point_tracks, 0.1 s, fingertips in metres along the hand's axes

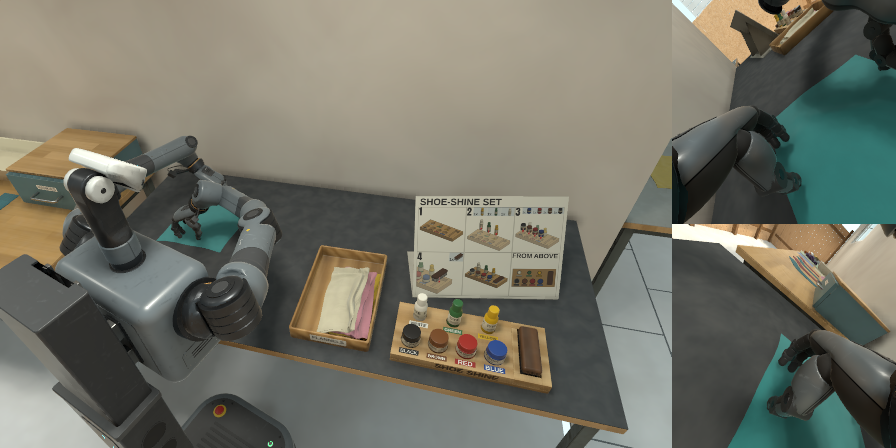R -506 37 1449, 0 74 67, -96 -19 21, 49, tips 16 14 123, 27 80 125, 6 80 124, -13 40 66. L -448 -90 1593, 7 76 64, -96 -14 26, 50, tips 17 -13 123, 27 -80 125, 6 -80 125, -13 -40 67. Base. Camera 994, -3 -75 -66
0: (179.6, 207.0, 1.369)
1: (197.3, 235.7, 1.442)
2: (179.5, 231.8, 1.457)
3 thumb: (0.016, 0.014, 0.123)
4 index: (0.027, 0.080, 0.125)
5 middle: (0.006, 0.080, 0.124)
6 ring: (-0.013, 0.040, 0.066)
10: (208.6, 172.8, 1.516)
11: (208.7, 198.2, 1.602)
12: (225.0, 200.5, 1.584)
13 thumb: (0.017, -0.013, 0.123)
14 index: (0.027, -0.080, 0.125)
15 middle: (0.006, -0.080, 0.125)
16 ring: (-0.013, -0.040, 0.067)
base: (0.000, 0.000, 0.000)

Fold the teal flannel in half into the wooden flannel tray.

0: (180.8, 209.1, 1.374)
1: (198.4, 237.6, 1.447)
2: (180.6, 233.6, 1.462)
3 thumb: (0.017, 0.014, 0.123)
4 index: (0.026, 0.080, 0.125)
5 middle: (0.006, 0.081, 0.125)
6 ring: (-0.013, 0.041, 0.066)
10: (209.1, 174.4, 1.522)
11: (209.2, 199.7, 1.609)
12: (225.4, 201.9, 1.590)
13 thumb: (0.017, -0.014, 0.123)
14 index: (0.026, -0.080, 0.125)
16 ring: (-0.013, -0.040, 0.066)
